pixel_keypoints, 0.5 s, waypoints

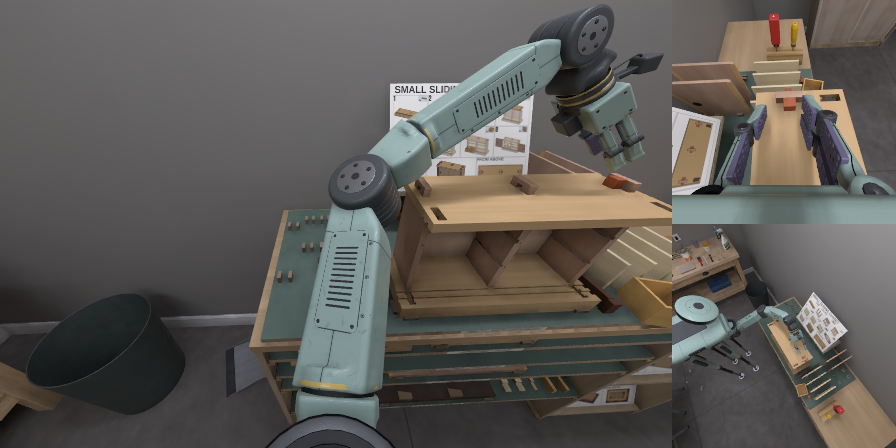R 520 -139 427, 76 51 41, 0 62 -78, 44. Base. Camera 511, 0 -80 -60

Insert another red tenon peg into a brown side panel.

R609324753657349611660369647 B500500500
